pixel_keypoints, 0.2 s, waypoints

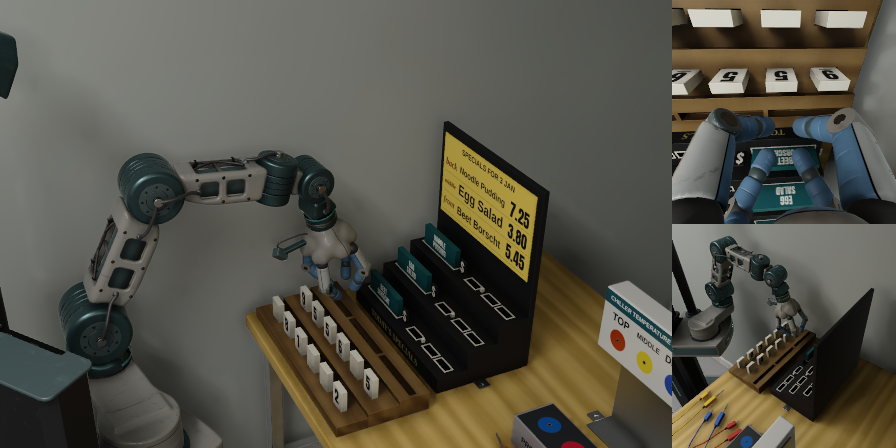R 9 115 1811, 22 75 63, 32 -66 68, 34, tips 0 -27 157, 27 0 157, 0 26 157, -27 0 157. Base. Camera 1101, 0 -87 -49

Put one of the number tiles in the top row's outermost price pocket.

R471528493480612492491580495t500499500i500500500m500500500r500500500 B500500500
